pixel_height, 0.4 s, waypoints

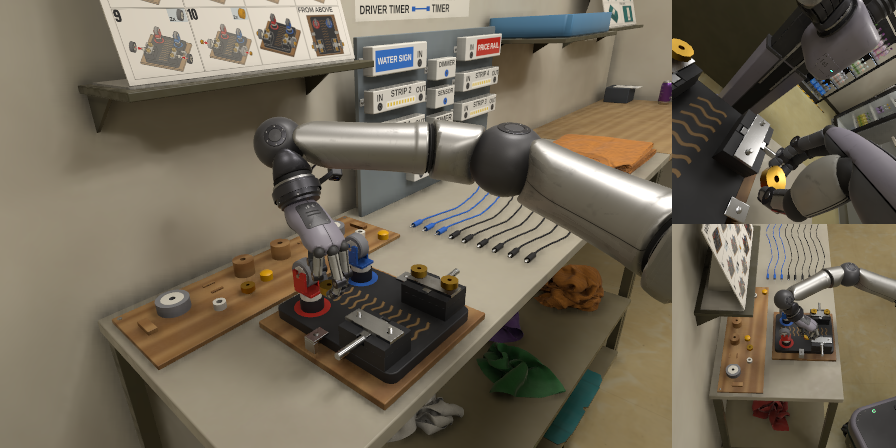R -24 318 522, -1 100 0, 51 1 -86, 18, tips 13 23 104, 20 53 105, 6 54 105, -8 36 47. Base. Camera 426, -2 40 92, 100 5 0

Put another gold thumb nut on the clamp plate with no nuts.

R358294096499453498485t501513496i499493498m500493497r500500500 B500500500
